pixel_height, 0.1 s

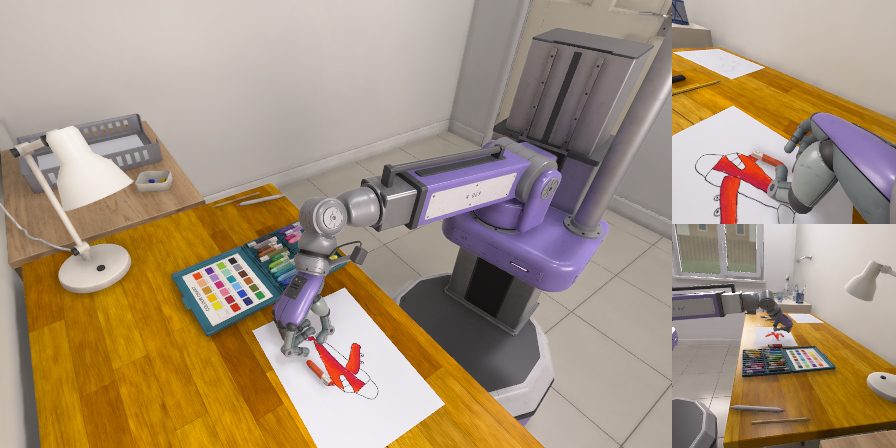R -25 589 392, 29 91 -29, -71 0 -70, 5, tips 17 30 104, 18 65 105, 6 36 87, -9 32 78, -18 32 70. Camera 624, 1 62 78, 100 -2 0

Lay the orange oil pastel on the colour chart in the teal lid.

R318364021500501500499t500500500i499500500m499500500r500500500l501500500
